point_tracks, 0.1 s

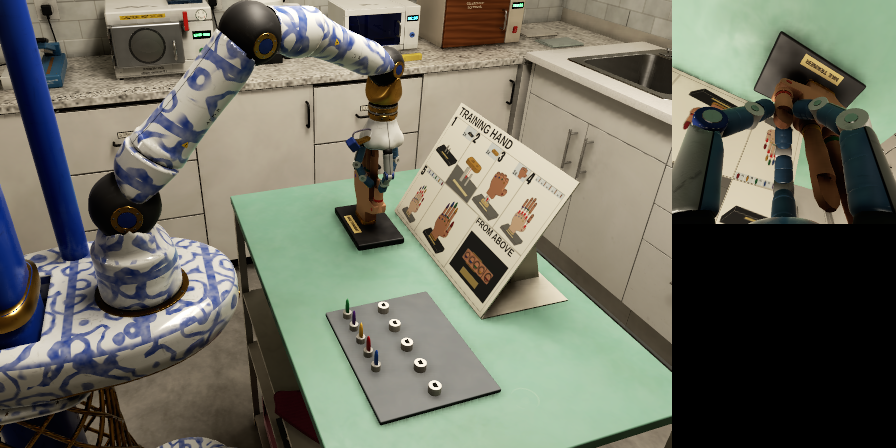R 93 -89 1257, -1 86 51, -28 -49 82, 20, tips 0 -19 145, 15 9 145, -15 8 146. Base. Camera 715, 1 -86 -52
0: (380.9, 129.1, 1.196)
1: (381.4, 185.8, 1.240)
2: (375.0, 177.7, 1.273)
3: (0.000, -0.019, 0.145)
4: (0.015, 0.009, 0.145)
5: (-0.015, 0.008, 0.146)
base: (0.000, 0.000, 0.000)

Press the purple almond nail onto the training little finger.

0: (381.2, 114.8, 1.178)
1: (381.9, 173.2, 1.221)
2: (375.0, 164.6, 1.257)
3: (0.000, -0.020, 0.146)
4: (0.016, 0.010, 0.146)
5: (-0.017, 0.009, 0.146)
